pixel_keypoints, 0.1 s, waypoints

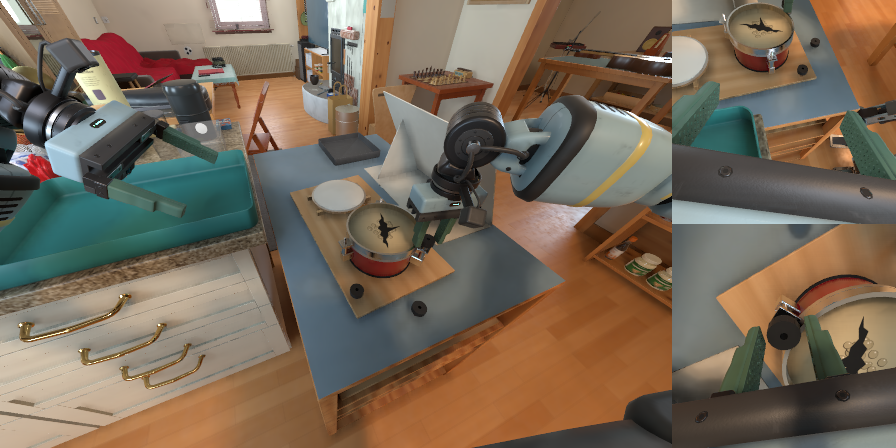R 185 29 453, -1 72 69, -98 12 -13, 37. L -206 -66 327, 83 37 43, 0 76 -65, 110. Base. Head -7 44. Camera 453, 0 -72 -69

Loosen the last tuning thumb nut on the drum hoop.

R612446499605528468577512531 L251364500 B500500500
